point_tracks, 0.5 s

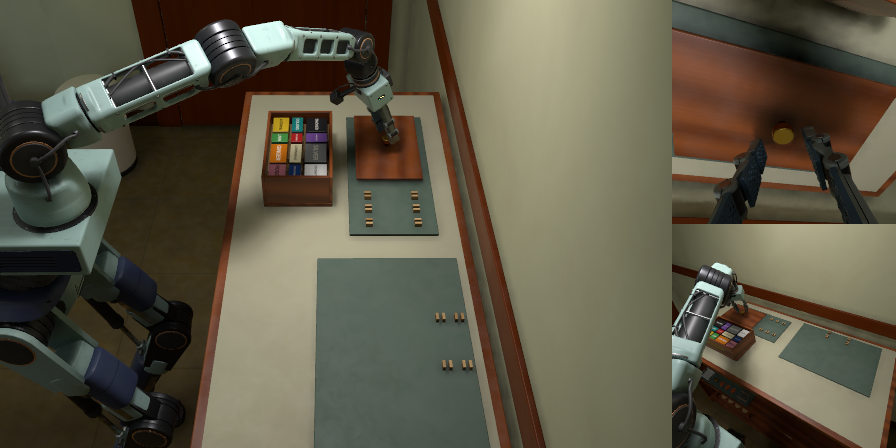R 125 -233 1657, 31 54 79, -51 -61 61, 44. Base. Camera 1077, 1 -71 -71
0: (372.7, 95.5, 1.563)
1: (392.6, 135.7, 1.638)
2: (378.3, 122.0, 1.677)
base: (0.000, 0.000, 0.000)

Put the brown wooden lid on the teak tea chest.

0: (372.3, 103.1, 1.578)
1: (392.0, 142.5, 1.652)
2: (377.8, 128.9, 1.692)
